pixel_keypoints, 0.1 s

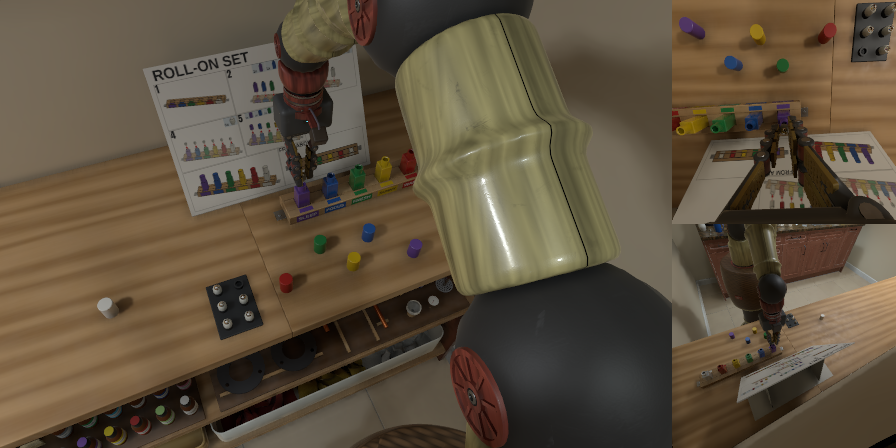R -65 -104 887, -7 58 81, -92 28 -27, 13. Base. Camera 796, 6 -57 -82

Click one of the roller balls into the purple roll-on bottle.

R466351502472417501459423503 B500500500
